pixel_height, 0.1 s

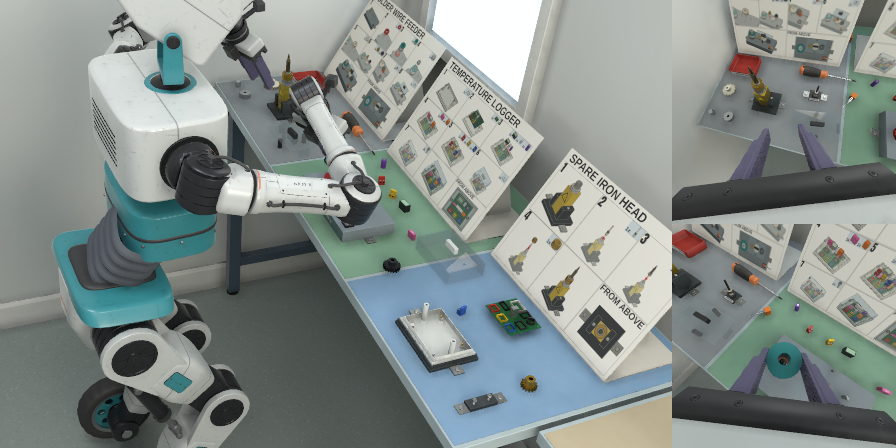R 101 1072 1785, 34 84 43, 78 1 -63, 56. L -102 1005 2024, 36 86 36, 71 0 -71, 52. Base. Camera 1172, 5 58 81, 100 -9 0

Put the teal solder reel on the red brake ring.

R336157091500500500490 L260078168 B500500500
